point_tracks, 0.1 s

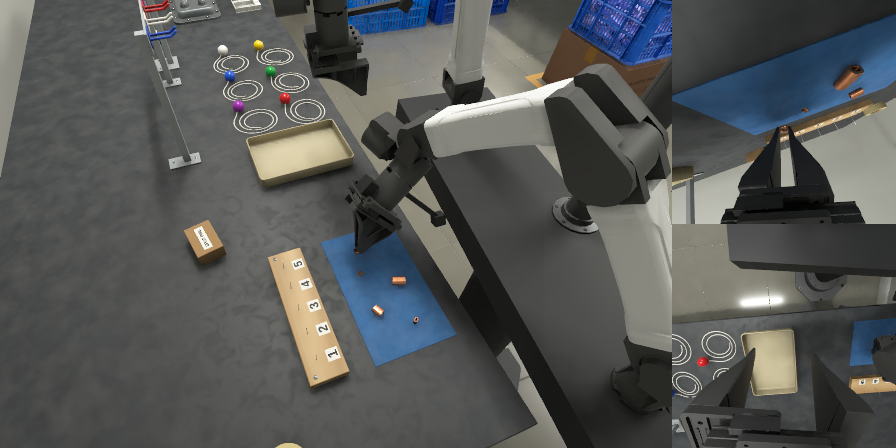R 45 -285 773, 8 60 79, 18 77 -61, 75. L 49 41 735, -63 72 29, 30 57 -77, 12. Camera 634, 1 -62 -79
0: (355.7, 15.4, 0.678)
1: (352.7, 65.0, 0.802)
2: (363.2, 91.7, 0.744)
10: (405.3, 197.6, 0.701)
11: (364.2, 250.2, 0.723)
12: (358.3, 239.9, 0.747)

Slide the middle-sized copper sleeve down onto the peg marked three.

0: (355.7, 15.4, 0.678)
1: (352.6, 65.0, 0.802)
2: (363.2, 91.8, 0.744)
10: (403.2, 196.7, 0.690)
11: (360.0, 247.9, 0.716)
12: (357.2, 241.3, 0.735)
